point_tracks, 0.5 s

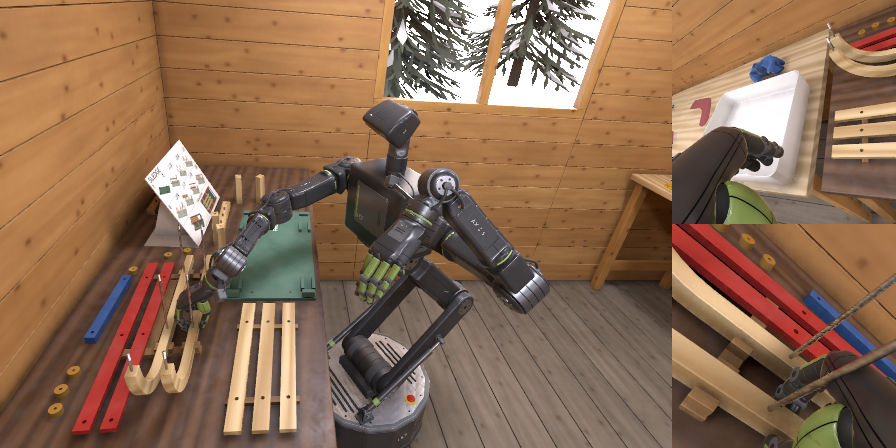R -383 275 1110, -7 87 49, -99 1 -16, 17, tips 15 32 124, 24 64 125, 6 64 125, -9 40 59, -21 40 53. L 93 117 827, -8 87 48, 76 -26 60, 96, tips 15 12 123, 21 -106 124, 4 -106 125, -13 -107 122, -28 -104 102. Base. Camera 831, 7 -87 -48
0: (189.6, 289.3, 1.052)
1: (201.2, 323.8, 1.113)
2: (187.2, 324.5, 1.107)
3: (0.015, 0.032, 0.124)
4: (0.024, 0.064, 0.125)
5: (0.006, 0.064, 0.125)
6: (-0.009, 0.040, 0.059)
7: (-0.021, 0.040, 0.053)
10: (389.3, 229.2, 0.770)
11: (399.6, 271.1, 0.862)
12: (360.1, 290.8, 0.792)
13: (0.015, 0.012, 0.123)
14: (0.021, -0.106, 0.124)
15: (0.004, -0.106, 0.125)
16: (-0.013, -0.107, 0.122)
17: (-0.028, -0.104, 0.102)
base: (0.000, 0.000, 0.000)

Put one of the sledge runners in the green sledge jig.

0: (188.9, 286.5, 1.047)
1: (197.8, 321.5, 1.108)
2: (189.3, 321.9, 1.104)
3: (0.017, 0.052, 0.117)
4: (0.022, 0.053, 0.121)
5: (0.006, 0.054, 0.121)
6: (-0.010, 0.042, 0.057)
7: (-0.022, 0.041, 0.051)
10: (389.3, 229.1, 0.770)
11: (399.6, 271.1, 0.862)
12: (360.1, 290.8, 0.792)
